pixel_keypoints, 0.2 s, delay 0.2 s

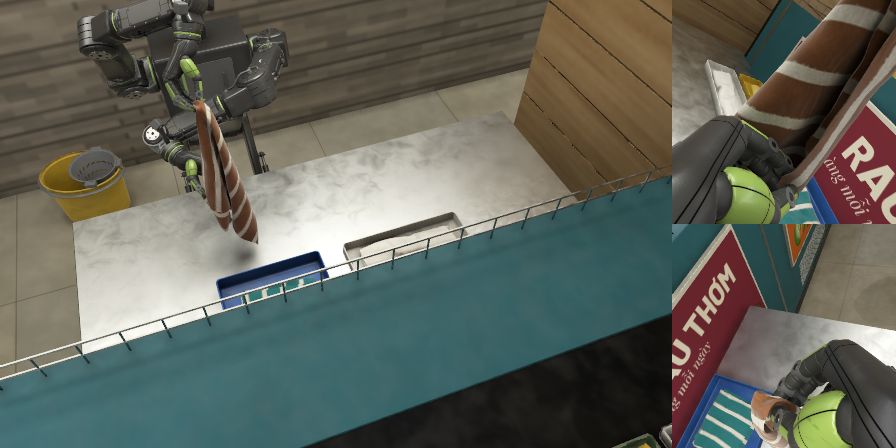R -306 -269 1278, 52 82 22, -85 53 2, 0, tips 16 46 121, 21 61 125, 4 59 125, -13 54 122, -28 56 110. L -328 -76 1442, 21 90 -39, -98 17 -12, 0, tips 16 -45 122, 22 -57 125, 4 -53 123, -12 -53 122, -28 -55 110. Base. Camera 2164, -2 -64 -77

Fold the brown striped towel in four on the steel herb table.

R332248500t503519489i500484494m500491496r500500500l500500500 L364393500t504475486i498518493m501506498r500502500l500502500 B500500500
